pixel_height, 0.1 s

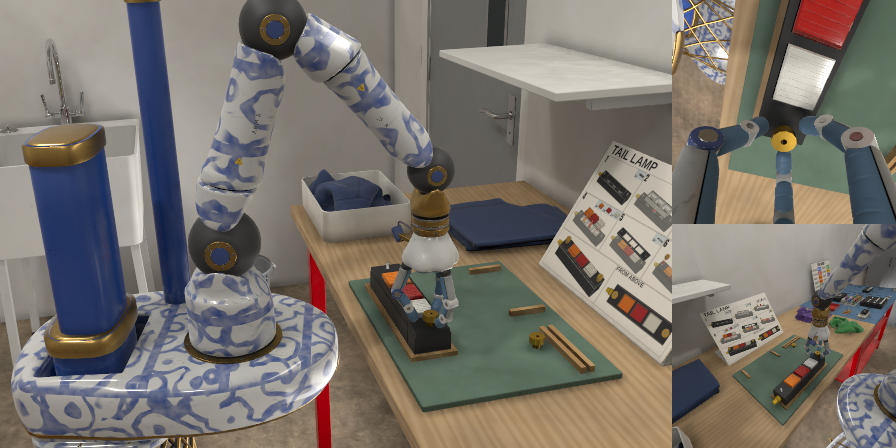R 140 591 1098, 1 100 1, 100 -1 2, 36, tips 0 -26 147, 23 13 147, -23 13 147. Base. Camera 676, -1 36 93, 100 3 0

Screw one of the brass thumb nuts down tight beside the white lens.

R429312085500445500499i501501500m500500500 B500500500
